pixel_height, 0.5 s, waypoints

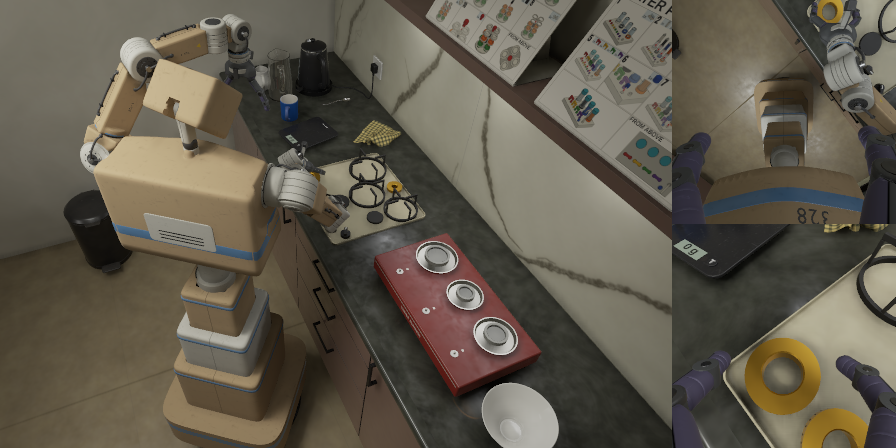R -65 1270 1529, 24 71 66, 94 0 -34, 94, tips 0 -56 146, 0 55 147. L -258 878 1370, 0 100 0, 97 0 -23, 126, tips 0 75 146, 0 -74 147. Base. Camera 1333, 2 72 70, 100 -3 0

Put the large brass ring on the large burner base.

R308176026500499501501t500500500i500501500 L243102455500500500500 B500500500
